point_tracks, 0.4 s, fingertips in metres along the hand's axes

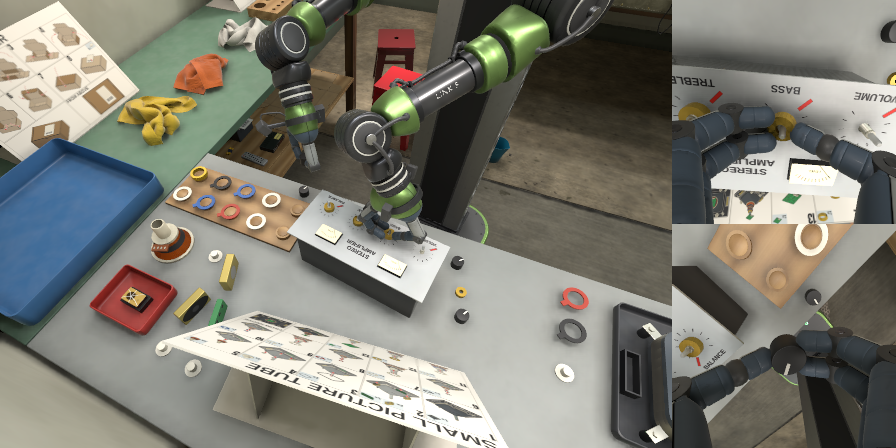R -63 -133 765, 2 56 83, -36 -77 53, 16, tips 0 -16 127, 12 18 131, -12 17 131. L 105 24 695, 3 57 82, 85 42 -33, 10, tips 0 13 128, 12 -16 131, -12 -13 130. Base. Camera 703, -4 -58 -81
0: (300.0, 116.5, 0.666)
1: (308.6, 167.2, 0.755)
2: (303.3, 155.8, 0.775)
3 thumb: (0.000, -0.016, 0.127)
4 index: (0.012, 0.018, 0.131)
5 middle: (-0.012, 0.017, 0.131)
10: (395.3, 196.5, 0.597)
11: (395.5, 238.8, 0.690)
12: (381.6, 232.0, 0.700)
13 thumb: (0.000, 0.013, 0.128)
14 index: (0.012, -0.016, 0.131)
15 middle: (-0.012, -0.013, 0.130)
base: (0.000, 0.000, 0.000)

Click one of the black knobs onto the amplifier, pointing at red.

0: (273.7, 120.0, 0.658)
1: (283.2, 169.5, 0.749)
2: (283.8, 162.1, 0.762)
3 thumb: (0.000, -0.006, 0.123)
4 index: (0.012, 0.007, 0.125)
5 middle: (-0.012, 0.006, 0.125)
10: (393.6, 196.4, 0.598)
11: (388.1, 239.9, 0.689)
12: (387.5, 231.4, 0.701)
13 thumb: (0.000, 0.005, 0.124)
14 index: (0.012, -0.003, 0.123)
15 middle: (-0.012, -0.003, 0.124)
